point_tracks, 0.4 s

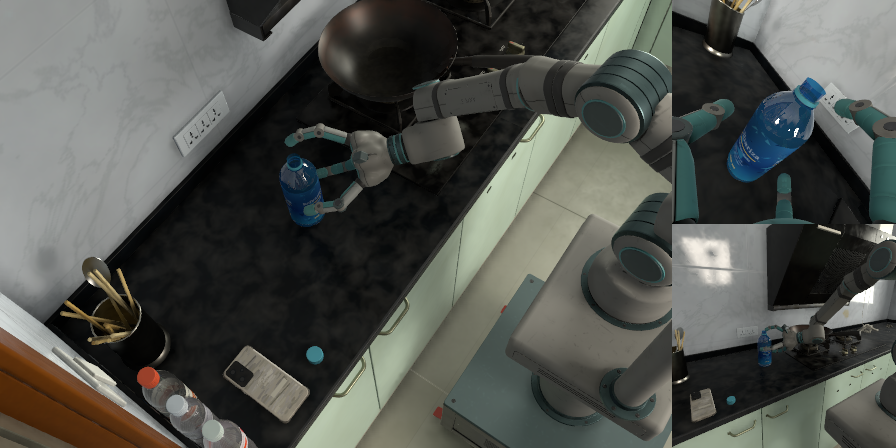R -56 -103 1357, -92 23 30, -8 -89 45, 145, tips 0 -82 179, 72 41 179, -72 42 179. Camera 2047, -10 -50 -86
0: (362.3, 158.5, 1.321)
1: (310.9, 208.6, 1.320)
2: (305.9, 140.6, 1.394)
3: (0.000, -0.082, 0.179)
4: (0.072, 0.041, 0.179)
5: (-0.072, 0.042, 0.179)

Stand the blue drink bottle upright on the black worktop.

0: (357.2, 174.8, 1.368)
1: (301.5, 215.2, 1.343)
2: (301.2, 149.8, 1.425)
5: (-0.073, 0.041, 0.179)
